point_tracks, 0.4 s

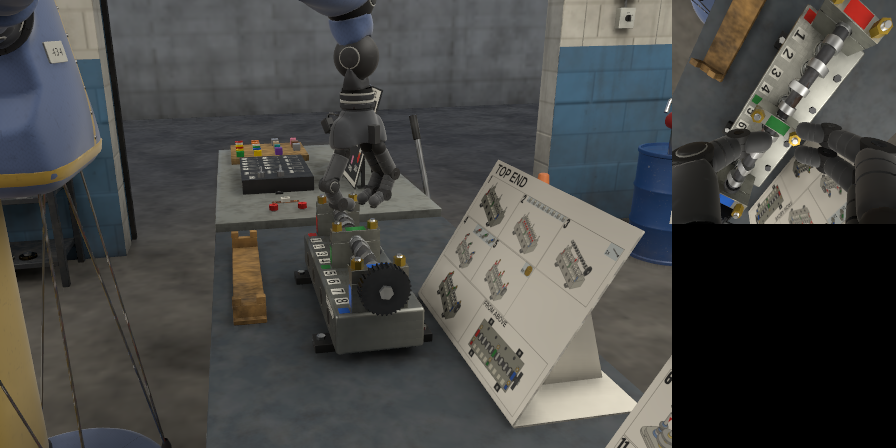R 42 -32 1100, 3 95 32, 75 -23 62, 26, tips 0 -25 158, 15 23 160, -15 24 160. Base. Camera 513, -2 -95 -31
0: (356.8, 140.2, 1.062)
1: (348.5, 208.4, 1.086)
2: (367.1, 203.0, 1.114)
3: (0.000, -0.025, 0.158)
4: (0.015, 0.023, 0.160)
5: (-0.015, 0.024, 0.160)
base: (0.000, 0.000, 0.000)

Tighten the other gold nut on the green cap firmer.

0: (340.7, 146.1, 1.059)
1: (335.7, 215.0, 1.079)
2: (348.7, 208.0, 1.116)
3: (0.000, -0.026, 0.159)
